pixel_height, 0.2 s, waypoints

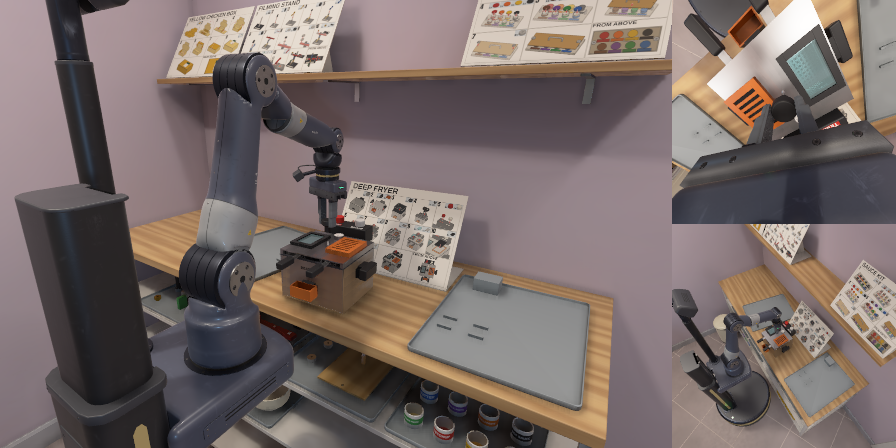R -24 337 1060, -1 100 0, -64 -1 77, 32. Base. Camera 563, 0 31 95, 100 0 0

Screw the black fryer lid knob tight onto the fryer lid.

R327225212499498499468 B500500500
